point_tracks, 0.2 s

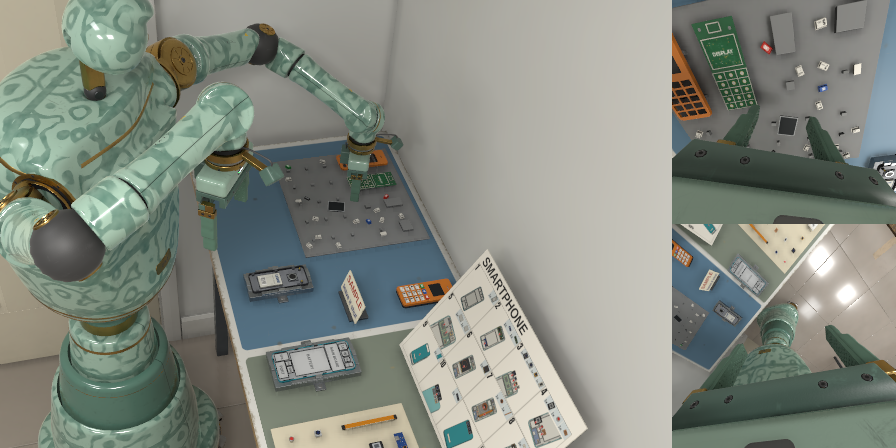R -173 -10 1374, -8 72 69, -31 64 -70, 110. L 49 -91 2127, -7 73 68, -11 67 -73, 66. Base. Camera 1465, 7 -72 -69
0: (224.3, 157.8, 1.292)
1: (241.2, 191.2, 1.420)
2: (208.1, 243.6, 1.329)
10: (359.9, 146.8, 2.046)
11: (353.5, 197.0, 2.095)
12: (356.9, 174.5, 2.159)
base: (0.000, 0.000, 0.000)

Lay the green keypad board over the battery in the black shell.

0: (224.5, 157.9, 1.292)
1: (241.3, 191.3, 1.420)
2: (208.2, 243.7, 1.329)
10: (370.3, 135.3, 2.083)
11: (368.0, 185.0, 2.135)
12: (363.1, 162.5, 2.196)
